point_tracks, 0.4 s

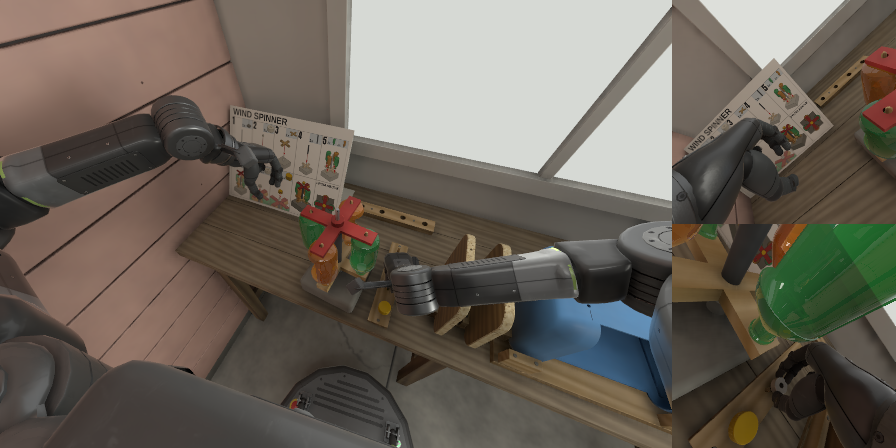R 147 151 621, 13 62 77, 4 -78 63, 18, tips 15 31 124, 24 64 125, 6 63 125, -10 40 62, -21 39 56. L -163 -86 567, 1 63 78, -51 67 -54, 36, tips 15 -21 124, 24 -73 126, 6 -72 125, -10 -40 66, -21 -39 60. Base. Head 16 48. Camera 1366, -1 -63 -78
0: (394.2, 257.3, 0.529)
1: (392.3, 288.0, 0.610)
2: (390.7, 274.5, 0.633)
3: (0.015, 0.031, 0.124)
4: (0.024, 0.064, 0.125)
5: (0.006, 0.063, 0.125)
6: (-0.010, 0.040, 0.062)
7: (-0.021, 0.039, 0.056)
10: (251.8, 141.3, 0.474)
11: (257.9, 193.9, 0.552)
12: (273.8, 179.8, 0.582)
13: (0.015, -0.021, 0.124)
14: (0.024, -0.073, 0.126)
15: (0.006, -0.072, 0.125)
16: (-0.010, -0.040, 0.066)
17: (-0.021, -0.039, 0.060)
base: (0.000, 0.000, 0.000)
head: (0.272, 0.842)

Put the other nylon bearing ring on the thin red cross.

0: (398.2, 237.4, 0.473)
1: (395.3, 271.2, 0.558)
2: (394.2, 262.6, 0.572)
3: (0.017, 0.046, 0.120)
4: (0.023, 0.056, 0.123)
5: (0.006, 0.055, 0.122)
6: (-0.010, 0.041, 0.057)
7: (-0.021, 0.040, 0.053)
10: (251.7, 141.3, 0.473)
11: (257.9, 193.8, 0.552)
12: (273.7, 179.8, 0.582)
16: (-0.010, -0.040, 0.065)
